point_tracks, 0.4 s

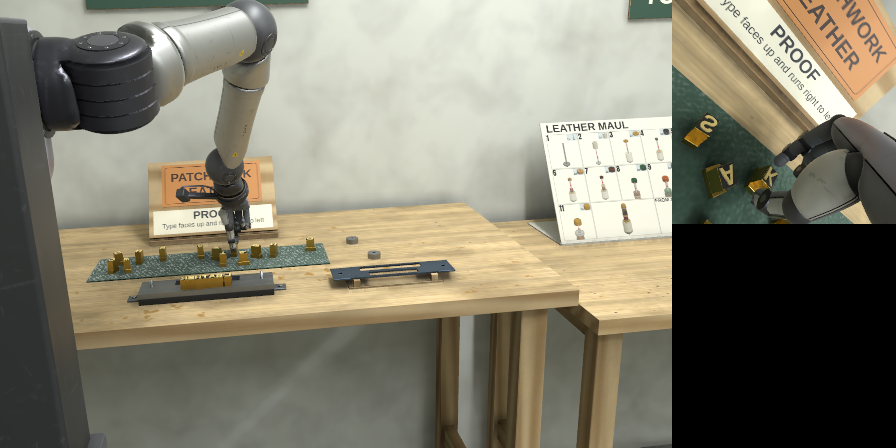R -207 36 1358, 4 96 28, 2 -28 96, 15, tips 13 19 105, 13 59 106, 5 36 62, -8 34 56. Base. Camera 435, -3 -96 -28
0: (228.6, 183.0, 1.324)
1: (231.9, 243.3, 1.341)
2: (234.8, 238.0, 1.375)
3: (0.013, 0.019, 0.105)
4: (0.013, 0.059, 0.106)
5: (0.005, 0.036, 0.062)
6: (-0.008, 0.034, 0.056)
base: (0.000, 0.000, 0.000)

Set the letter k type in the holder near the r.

0: (228.7, 184.8, 1.325)
1: (232.1, 244.9, 1.343)
2: (234.8, 239.8, 1.375)
3: (0.012, 0.022, 0.105)
4: (0.013, 0.056, 0.106)
